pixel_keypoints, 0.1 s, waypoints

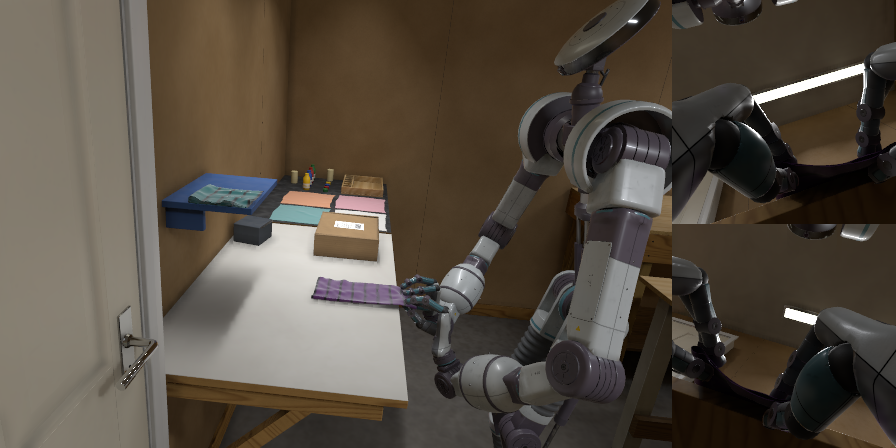R 229 206 1520, -86 -29 -43, 44 -84 -31, 5, tips 23 21 154, 29 43 146, 7 51 150. L 227 235 1415, -79 -54 27, -46 83 31, 0, tips 22 -39 154, 30 -59 154, 6 -60 155. Base. Camera 1509, 7 -95 -32

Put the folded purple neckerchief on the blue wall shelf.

R599604498570594497572588499t501540490i500500500m500500499 L609651499573619500577611500t500493500i501498501m500500500 B500501500
